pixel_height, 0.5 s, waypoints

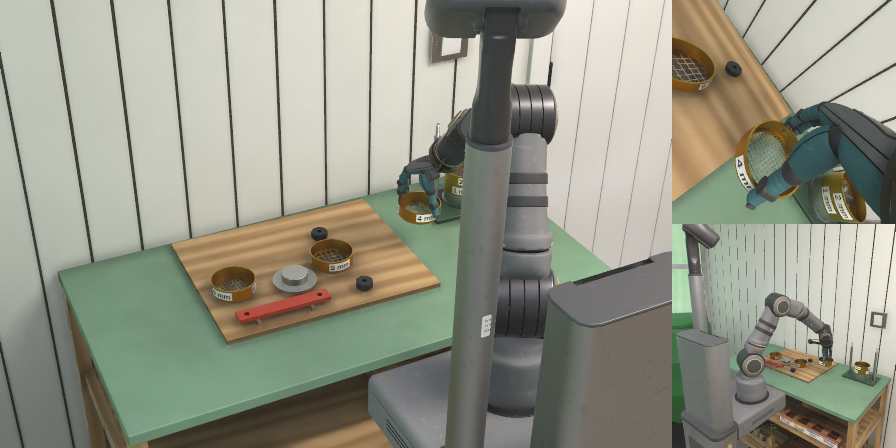R 149 996 1669, 0 100 0, -63 0 78, 76, tips 13 -10 103, 18 79 105, 3 79 105. Base. Camera 1096, 0 53 85, 100 1 0

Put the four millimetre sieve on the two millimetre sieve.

R469167140500526499485t501523504i499482500m500491500 B500500500
